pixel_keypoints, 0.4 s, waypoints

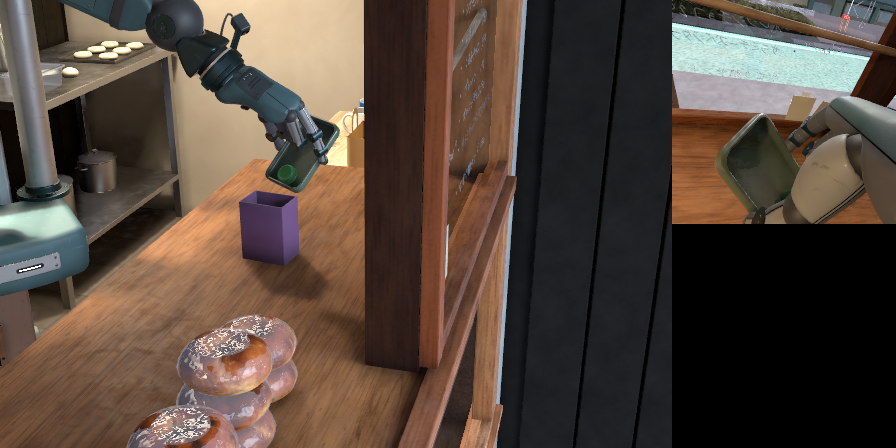R -50 -103 1201, 34 68 65, 71 27 -65, 47, tips 15 4 125, 15 88 126, 7 44 63. Camera 544, -2 -92 -39

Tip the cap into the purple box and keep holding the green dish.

R407295499445368500464389506t501521499i501480499m500501500
